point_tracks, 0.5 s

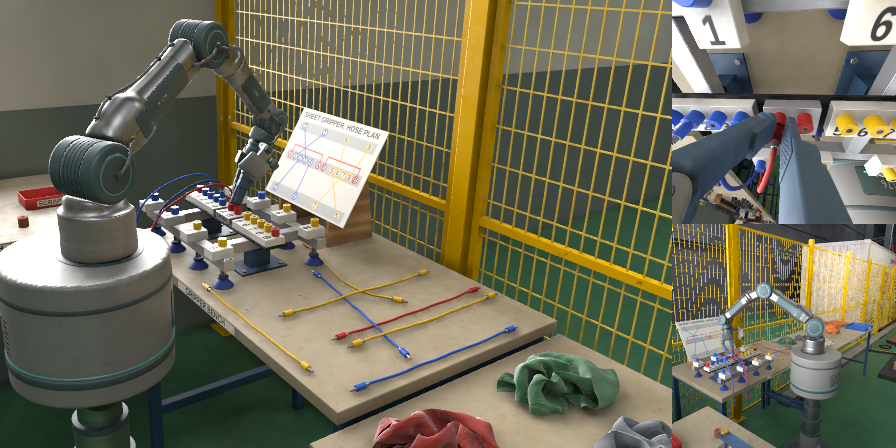R -284 -69 1919, -41 90 15, 33 30 -89, 11. Base. Camera 1599, 4 -94 -34
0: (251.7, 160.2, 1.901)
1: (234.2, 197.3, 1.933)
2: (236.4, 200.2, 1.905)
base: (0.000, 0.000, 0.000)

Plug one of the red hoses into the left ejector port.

0: (251.2, 159.1, 1.902)
1: (234.7, 197.0, 1.929)
2: (236.1, 198.8, 1.911)
